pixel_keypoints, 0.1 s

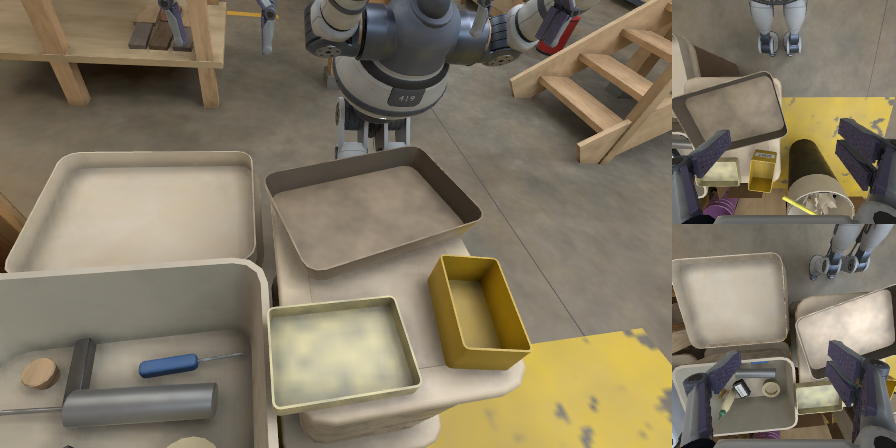R -153 -252 484, -9 64 76, 99 -1 13, 103. L 285 -302 578, -13 67 73, 98 -5 21, 120. Camera 1251, 12 -67 -73

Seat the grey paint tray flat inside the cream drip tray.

R395126490387263526445267485 L739117516729230514657223515
